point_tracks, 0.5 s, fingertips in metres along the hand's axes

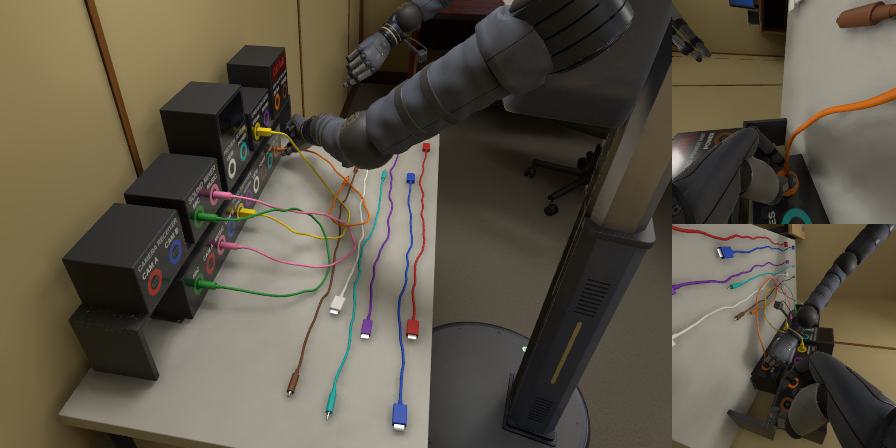R 36 -385 1297, -74 43 52, -19 60 -77, 17, tips 15 24 124, 15 69 126, 6 44 74, -10 41 66, -21 40 59. L -131 -196 1269, -73 38 57, -22 66 -72, 0, tips 18 -37 124, 16 -54 125, 7 -45 63, -10 -42 56, -22 -42 51. Base. Camera 673, 0 -79 -61
0: (383.8, 51.7, 1.235)
1: (349.4, 76.6, 1.311)
2: (347.1, 81.8, 1.282)
3 thumb: (0.015, 0.024, 0.124)
4 index: (0.015, 0.069, 0.126)
5 middle: (0.006, 0.044, 0.074)
6 ring: (-0.010, 0.041, 0.066)
7 little: (-0.021, 0.040, 0.059)
10: (317.4, 125.8, 1.200)
11: (283.9, 150.5, 1.262)
12: (286.1, 146.3, 1.276)
13 thumb: (0.018, -0.037, 0.124)
14 index: (0.016, -0.054, 0.125)
15 middle: (0.007, -0.045, 0.063)
16 ring: (-0.010, -0.042, 0.056)
17 little: (-0.022, -0.042, 0.051)
base: (0.000, 0.000, 0.000)

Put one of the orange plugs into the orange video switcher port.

0: (383.3, 51.9, 1.235)
1: (349.0, 76.9, 1.312)
2: (346.7, 82.1, 1.283)
3 thumb: (0.016, 0.025, 0.124)
6 ring: (-0.010, 0.041, 0.065)
7 little: (-0.022, 0.040, 0.059)
10: (314.9, 124.4, 1.204)
11: (280.7, 150.2, 1.259)
12: (283.0, 146.5, 1.275)
13 thumb: (0.017, -0.065, 0.110)
14 index: (0.022, -0.027, 0.110)
16 ring: (-0.011, -0.043, 0.056)
17 little: (-0.021, -0.042, 0.051)
base: (0.000, 0.000, 0.001)
